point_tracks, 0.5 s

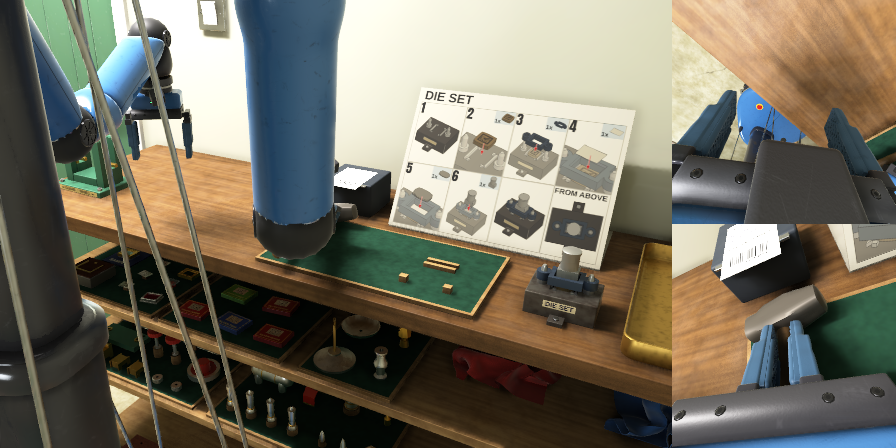R -15 -19 1264, 33 11 94, 86 38 -34, 15. L -352 -146 1271, 0 91 41, 99 -4 10, 94. Base. Camera 549, 0 -91 -41
0: (305.6, 205.6, 1.151)
1: (320.3, 210.3, 1.270)
2: (335.1, 216.9, 1.258)
10: (154.8, 91.9, 1.222)
11: (190.2, 150.1, 1.277)
12: (132.8, 151.9, 1.265)
base: (0.000, 0.000, 0.000)

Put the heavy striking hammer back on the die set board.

0: (316.6, 216.7, 1.147)
1: (322.8, 212.6, 1.268)
2: (340.3, 225.7, 1.259)
10: (154.5, 91.8, 1.221)
11: (190.0, 150.0, 1.276)
12: (132.5, 151.8, 1.265)
